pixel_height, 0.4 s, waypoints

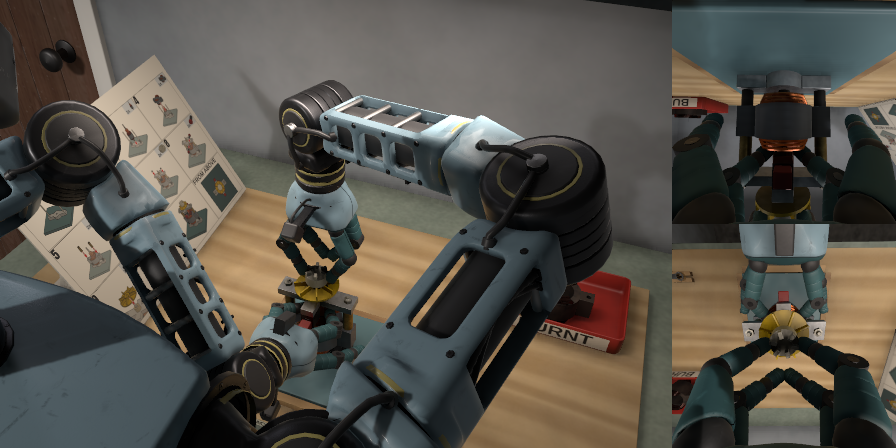R -26 592 638, 0 100 0, -92 0 39, 24, tips 18 -20 130, 19 20 131, -19 6 127, -19 -6 127. L -40 680 607, 35 45 82, -92 0 39, 112, tips 18 71 129, 19 -70 129, -19 -18 131, -19 16 131. Base. Camera 780, -1 64 77, 100 1 0

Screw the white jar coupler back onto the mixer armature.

R319261188500475500502t500498500i500502500m500502500r500498500 L313326094499500501500t500500500i500500500m500517493r500483493 B500500500
